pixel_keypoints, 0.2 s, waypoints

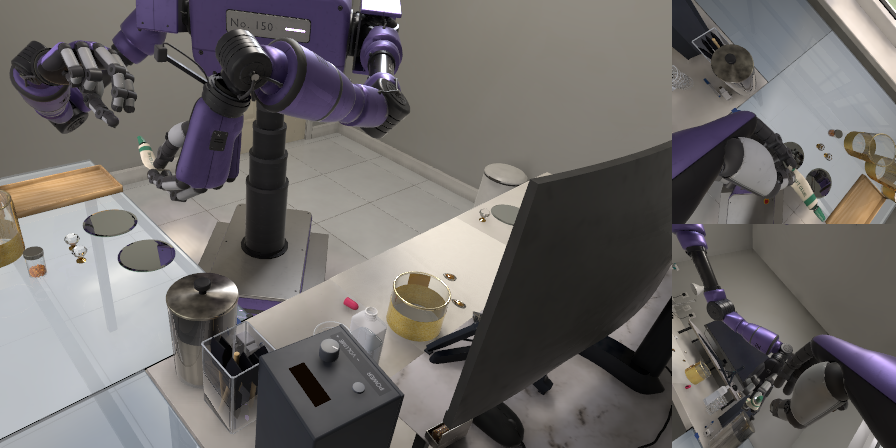R -513 -265 1165, 51 81 -28, 67 -58 -47, 23, tips 26 57 218, 41 107 219, 11 106 219, -17 70 115, -37 68 104. L -383 -120 1096, -69 9 71, -7 -100 6, 0, tips 26 -69 217, 41 -93 219, 11 -93 218, -18 -75 98, -39 -73 89. Camera 806, 11 -84 -53

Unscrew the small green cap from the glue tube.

R265282496280348496288329496t500500499i500500500m500500500r500500499l500500499 L348402503320407499320422500t502479493i498508497m499508497r499500500l501501500
